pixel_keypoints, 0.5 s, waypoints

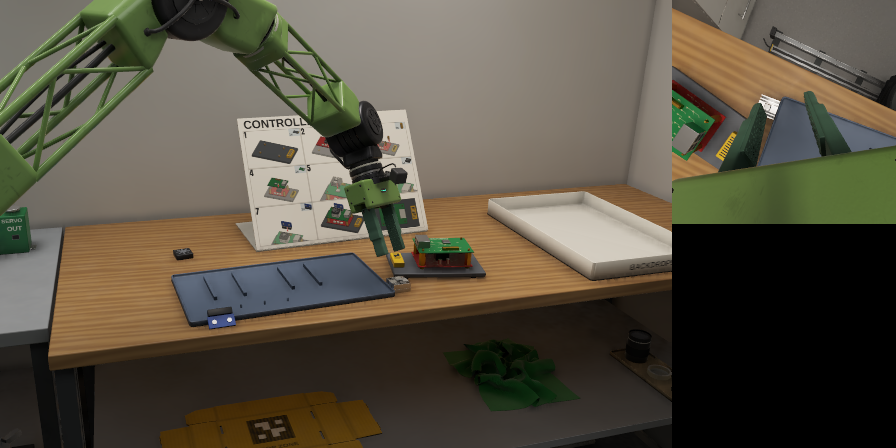R 103 52 1346, 29 96 -5, -58 14 -80, 50. Base. Camera 1402, 2 -94 -33

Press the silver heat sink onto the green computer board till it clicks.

R516466462537536504545557498 B500500500
